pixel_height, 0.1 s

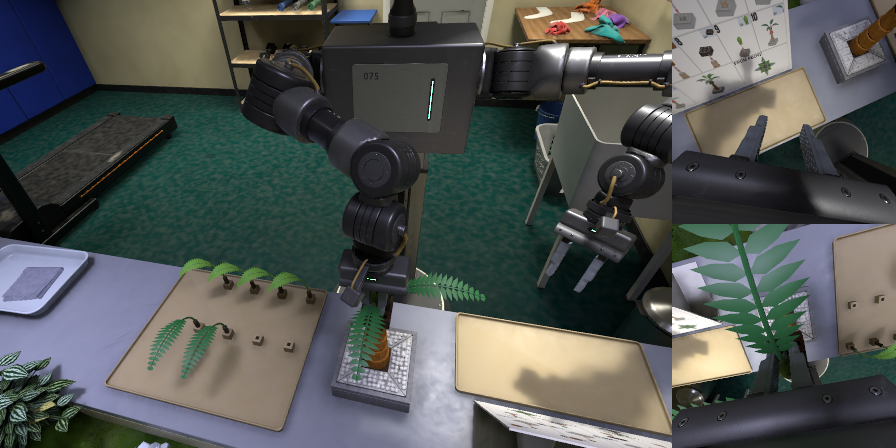R 34 558 397, 1 100 1, -97 0 24, 14. L 405 572 457, -32 91 -27, -65 0 76, 43. Base. Camera 845, -4 66 75, 100 7 0

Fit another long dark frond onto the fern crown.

R374293322500500500500 L565276273 B500500500
